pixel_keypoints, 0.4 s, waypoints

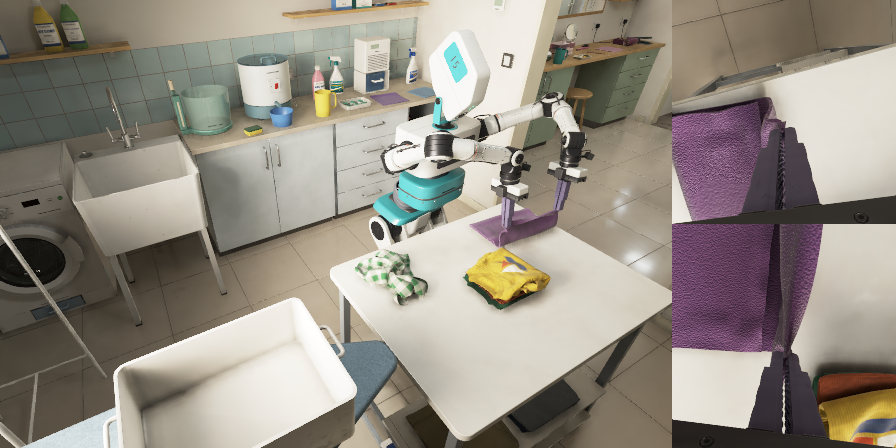R 631 -3 1445, 14 87 47, 38 39 -84, 4. L 864 -68 1518, 2 90 43, 39 39 -84, 3. Base. Camera 952, -3 -82 -57

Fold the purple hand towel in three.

R670452502666495498669497505 L726428502720472505717470499 B500500500
